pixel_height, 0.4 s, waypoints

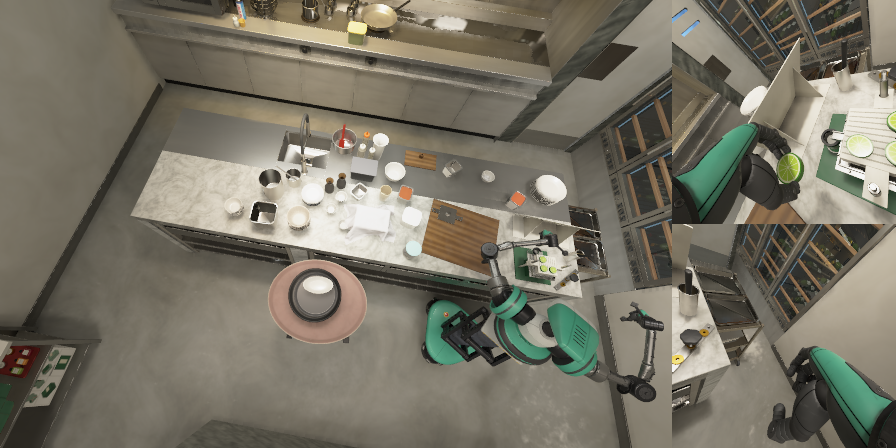R 1747 1606 106, -1 100 0, 92 1 40, 26, tips 16 18 107, 16 76 107, 6 43 75, -10 40 66, -21 39 59. L 1404 1656 562, -1 100 1, -77 0 -63, 40, tips 15 -19 124, 24 -73 125, 7 -73 125, -10 -42 56, -22 -42 51. Base. Camera 1925, 5 93 37, 100 -5 0

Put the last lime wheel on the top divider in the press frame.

R624315319500500500499t500500500i500500500m500500500r500500500l500500500 L559252277499527500485t501489498i499506499m500506498r500500500l500500500 B500500500
